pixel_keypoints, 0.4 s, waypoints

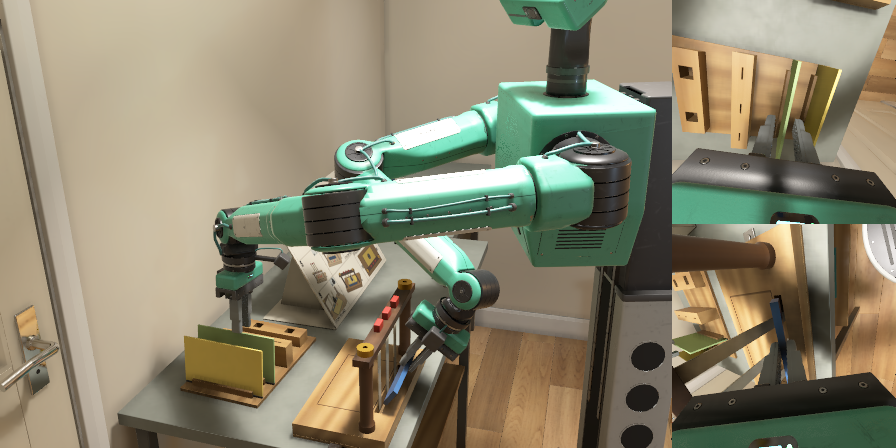R 143 268 1337, -51 72 47, 79 61 -7, 9. L -194 204 1406, -1 97 25, -39 23 -89, 24. Base. Camera 802, -3 -94 -35

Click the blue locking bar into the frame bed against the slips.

R605647501565701502575712502 L403564500 B500500500
